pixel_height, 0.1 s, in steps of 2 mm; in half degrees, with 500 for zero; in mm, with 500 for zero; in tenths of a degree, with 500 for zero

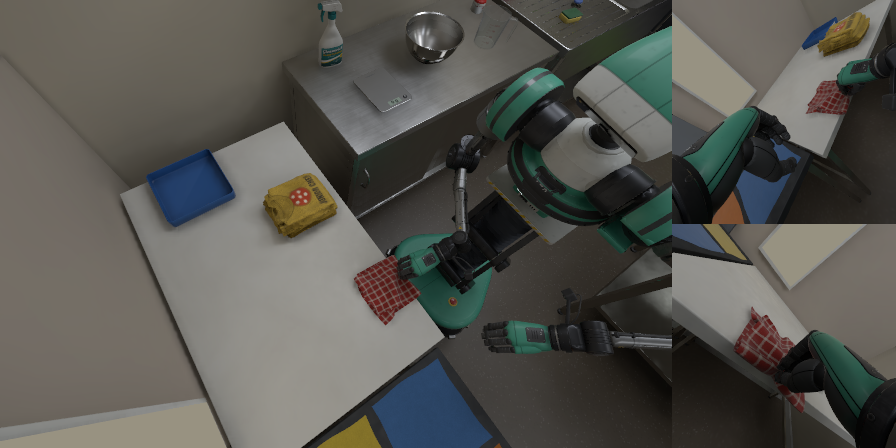R 286 1076 327, -47 88 -4, -75 -42 -51, 0, tips 15 40 125, 19 52 126, 4 48 126, -13 47 122, -28 49 109. L 475 906 116, -25 97 2, 96 25 -10, 29, tips 15 -25 124, 21 -68 126, 4 -69 125, -13 -69 122, -27 -70 109. Base. Camera 1916, 5 90 43, 100 -5 0

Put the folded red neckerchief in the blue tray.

R403274421t503527488i501486494m501492496r500500500l500500500 L493333505500500500501t500501500i500500500m500500500r500501500l500500500 B500500500
